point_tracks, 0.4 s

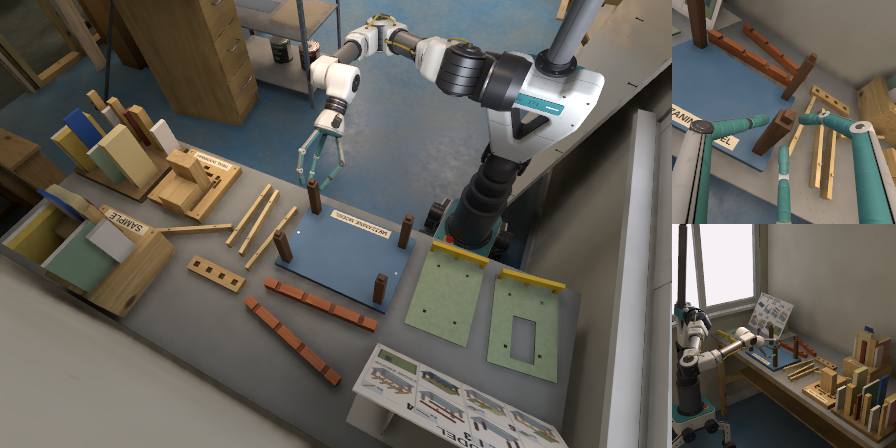R -68 -113 990, -31 94 14, -91 -33 25, 47, tips 0 -30 199, 26 15 199, -26 15 199. Base. Camera 927, -5 -52 -85
0: (323.9, 141.1, 0.973)
1: (321.7, 186.4, 0.981)
2: (300.3, 179.0, 0.998)
3: (0.000, -0.030, 0.199)
4: (0.026, 0.015, 0.199)
5: (-0.026, 0.015, 0.199)
base: (0.000, 0.000, 0.000)

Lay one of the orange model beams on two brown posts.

0: (323.6, 117.5, 0.909)
1: (327.2, 166.3, 0.930)
2: (303.0, 161.1, 0.939)
